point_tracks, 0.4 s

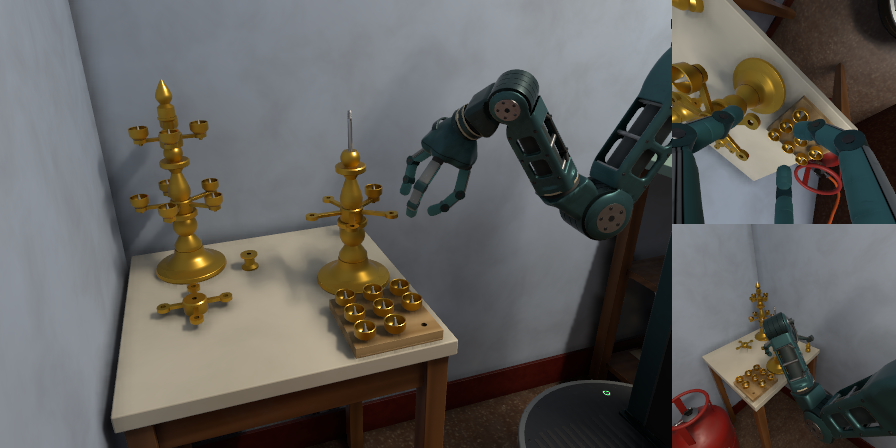R 156 -36 939, -35 84 42, 44 54 -72, 66, tips 0 -56 152, 17 10 152, -41 24 153. Base. Camera 1252, -3 -91 -41
0: (451.6, 142.5, 0.888)
1: (409.1, 191.1, 0.969)
2: (435.8, 215.6, 0.908)
3: (0.000, -0.056, 0.152)
4: (0.017, 0.010, 0.152)
5: (-0.041, 0.024, 0.153)
base: (0.000, 0.000, 0.000)

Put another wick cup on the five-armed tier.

0: (464.0, 168.6, 0.859)
1: (419.1, 215.4, 0.942)
2: (445.9, 243.1, 0.879)
3: (0.000, -0.056, 0.153)
5: (-0.041, 0.024, 0.152)
